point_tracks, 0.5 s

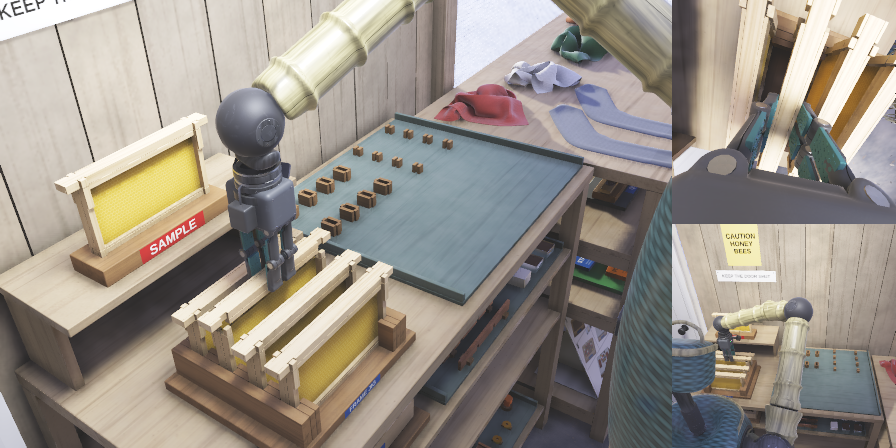R -94 64 969, 6 83 55, 80 29 -52, 26. Base. Camera 1614, -5 -84 -55
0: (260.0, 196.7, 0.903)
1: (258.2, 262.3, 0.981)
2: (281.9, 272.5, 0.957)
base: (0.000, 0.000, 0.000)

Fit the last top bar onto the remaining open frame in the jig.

0: (262.1, 209.4, 0.914)
1: (266.5, 276.1, 0.985)
2: (277.0, 280.7, 0.975)
